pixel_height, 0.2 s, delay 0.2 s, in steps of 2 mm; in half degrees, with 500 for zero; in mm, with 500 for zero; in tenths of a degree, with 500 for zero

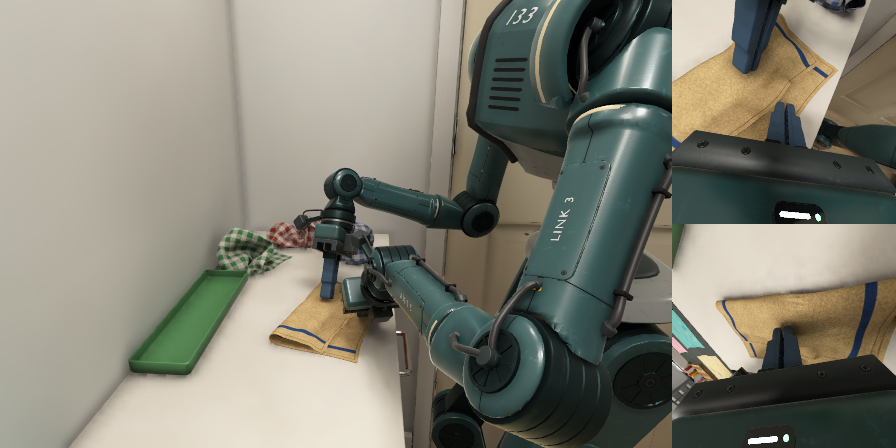R -18 395 767, -14 87 -47, 29 49 82, 3. L 50 411 728, -16 71 69, 98 0 22, 2. Base. Camera 1208, 0 32 95, 100 0 0

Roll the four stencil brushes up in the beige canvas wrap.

R326292406500500500504 L364310397500500500504 B500500500
